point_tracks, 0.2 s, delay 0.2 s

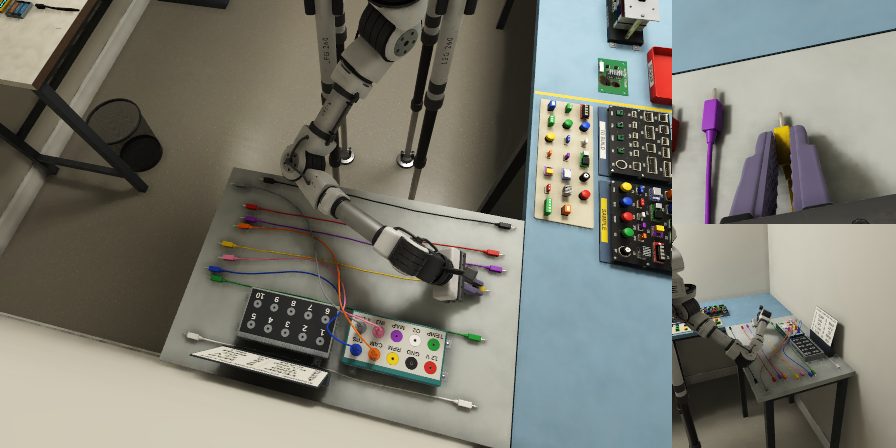R 325 147 939, 79 36 49, -18 91 -38, 11. Base. Camera 952, -5 -40 -92
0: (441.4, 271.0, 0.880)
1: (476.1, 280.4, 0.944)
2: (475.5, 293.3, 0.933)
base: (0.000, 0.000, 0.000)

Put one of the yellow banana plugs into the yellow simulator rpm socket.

0: (445.9, 275.0, 0.816)
1: (470.1, 287.8, 0.901)
2: (470.5, 296.6, 0.892)
